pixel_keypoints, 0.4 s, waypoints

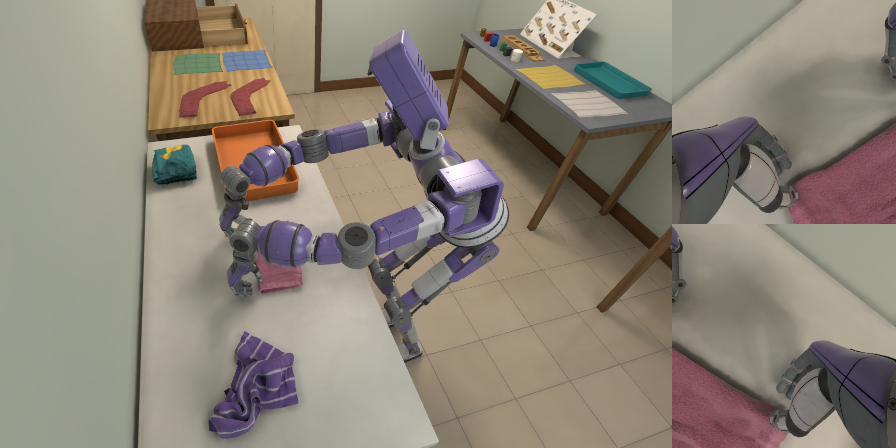R -309 34 1352, 41 53 74, -87 48 13, 23, tips 15 28 124, 21 66 125, 4 66 125, -13 66 122. L -250 178 1214, 41 54 74, 87 -48 -13, 23, tips 15 -28 124, 21 -66 125, 4 -66 125, -13 -66 122. Base. Camera 1034, 5 -70 -71

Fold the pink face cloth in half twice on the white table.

R384482496413507497399518497t500500500i500501500m500500500r500500500 L392558495422580496407591496t500501500i500499500m500499500r500500500 B499500500
